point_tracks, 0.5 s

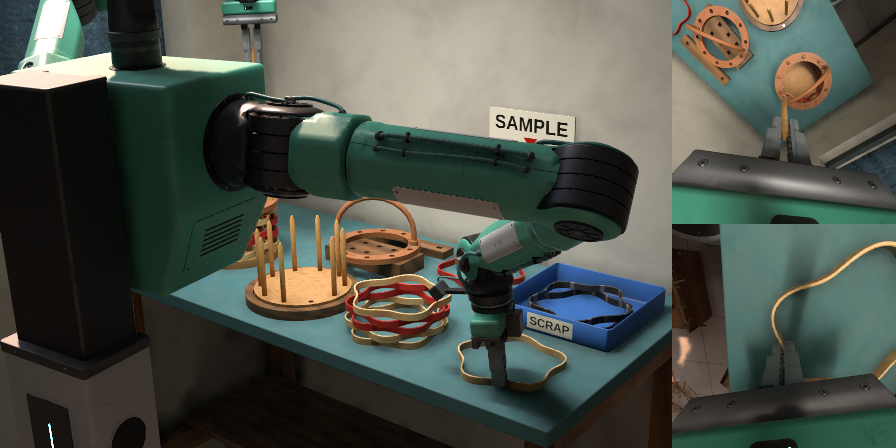R 262 245 1509, 14 95 28, 37 -31 88, 3. L -176 -354 2005, 5 95 32, -100 4 4, 9. Base. Camera 746, -4 -95 -32
0: (491.0, 306.6, 1.476)
1: (496.8, 379.1, 1.499)
2: (499.9, 372.7, 1.519)
10: (248.2, -0.8, 1.966)
11: (245.8, 57.1, 2.005)
12: (259.3, 56.5, 2.004)
base: (0.000, 0.000, 0.000)

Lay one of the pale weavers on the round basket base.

0: (491.5, 272.1, 1.458)
1: (497.4, 345.7, 1.482)
2: (500.0, 340.3, 1.500)
10: (248.1, -0.8, 1.966)
11: (247.8, 57.0, 2.005)
12: (257.3, 56.5, 2.004)
